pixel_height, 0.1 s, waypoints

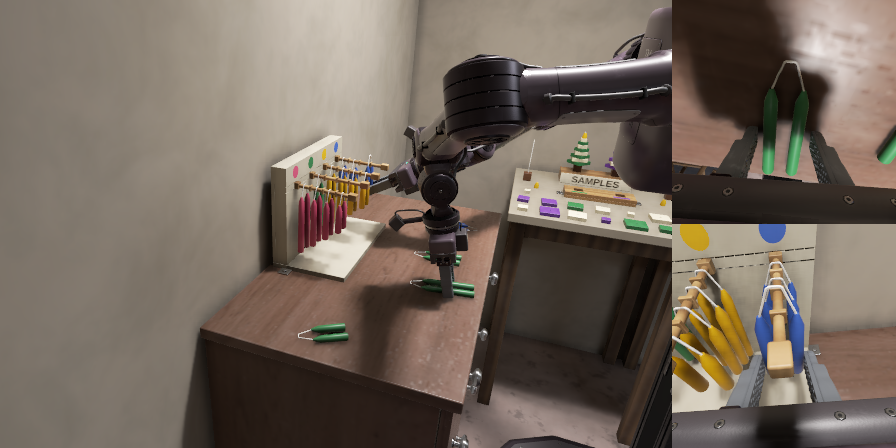R 101 383 1111, -81 50 32, 37 0 93, 39. L 241 486 834, 21 98 -5, 25 0 97, 53. Base. Camera 501, 1 40 92, 100 -3 0

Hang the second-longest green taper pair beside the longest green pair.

R367189112500500501490 L447283015500499501500 B500499500
